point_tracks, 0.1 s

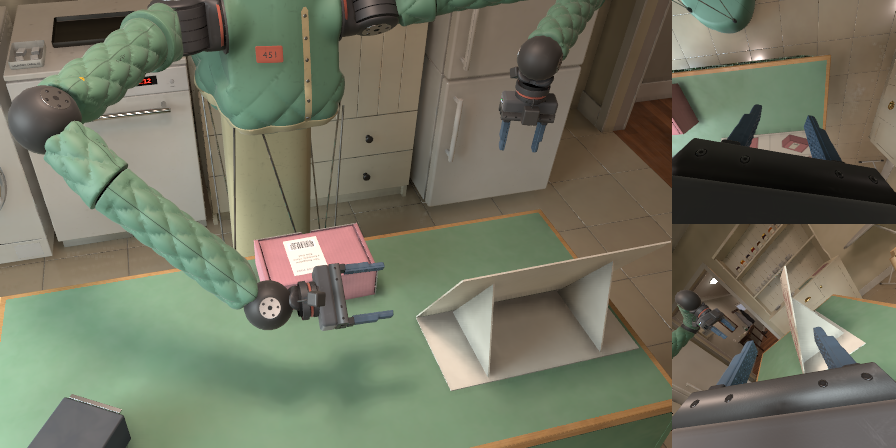R 84 122 1232, 98 -11 17, 16 93 -33, 80. L 404 -175 1487, -3 76 65, 100 7 -4, 60. Base. Camera 1092, 3 -75 -66
0: (316.1, 297.8, 1.212)
1: (375.7, 263.5, 1.248)
2: (385.7, 316.0, 1.215)
10: (529.3, 95.9, 1.408)
11: (536.0, 144.8, 1.485)
12: (499.3, 142.5, 1.488)
base: (0.000, 0.000, 0.000)

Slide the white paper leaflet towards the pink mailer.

0: (285.1, 285.2, 1.213)
1: (347.7, 253.9, 1.244)
2: (354.0, 306.6, 1.211)
10: (529.3, 95.8, 1.408)
11: (536.0, 144.7, 1.485)
12: (499.4, 142.5, 1.488)
